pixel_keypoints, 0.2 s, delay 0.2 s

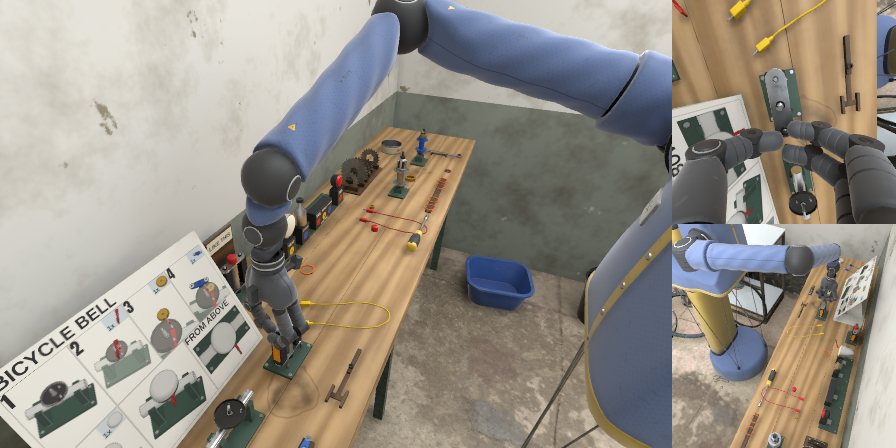R -124 225 803, -2 84 54, 77 35 -53, 0, tips 0 -12 159, 15 13 161, -15 8 159. Base. Camera 736, 2 -84 -54

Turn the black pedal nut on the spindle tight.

R433594507437656507437664505t500506496i500493497m500497498 B500500500
